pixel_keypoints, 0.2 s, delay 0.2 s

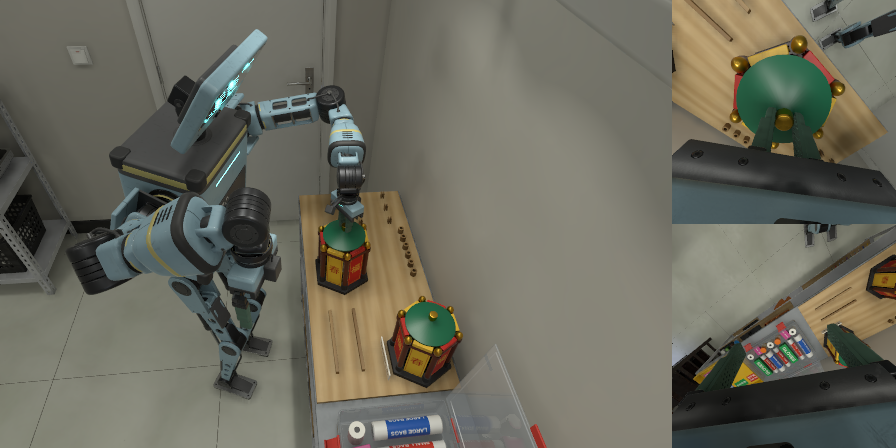R -146 135 809, -5 70 72, 25 -69 68, 110. L 30 6 1413, -5 70 72, -60 -59 54, 23. Base. Camera 1273, 4 -70 -72

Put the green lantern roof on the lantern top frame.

R416544500 L510463503506500499510506508 B500500500
